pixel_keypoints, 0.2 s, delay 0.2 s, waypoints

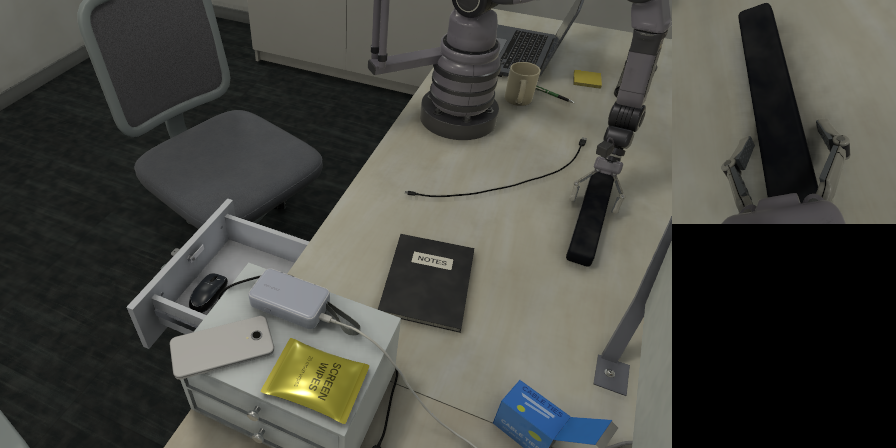R 570 -44 1238, -26 94 21, -89 -32 33, 77. Camera 996, -1 -72 -69

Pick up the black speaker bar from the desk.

R774391500766473507744464493
